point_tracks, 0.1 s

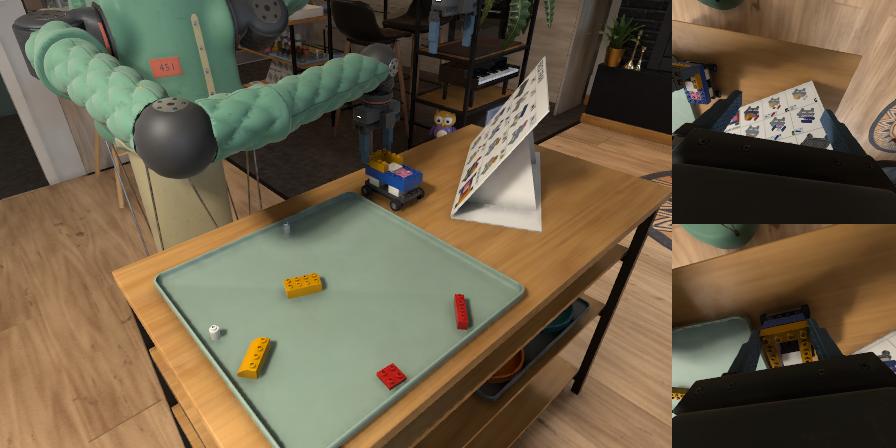R 98 -172 1088, 4 83 55, 76 -38 53, 63. L 290 -457 1140, 3 83 55, 82 -34 47, 110. Base. Camera 558, -3 -83 -55
0: (375.9, 103.7, 1.022)
1: (362.8, 157.3, 1.066)
2: (387.1, 147.2, 1.110)
10: (454.8, -9.2, 1.074)
11: (466.6, 39.8, 1.170)
12: (430.8, 47.5, 1.110)
base: (0.000, 0.000, 0.000)

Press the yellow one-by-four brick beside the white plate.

0: (375.5, 107.2, 1.027)
1: (363.9, 159.8, 1.074)
2: (385.2, 150.8, 1.112)
10: (454.9, -9.3, 1.074)
11: (466.6, 39.8, 1.170)
12: (430.9, 47.5, 1.110)
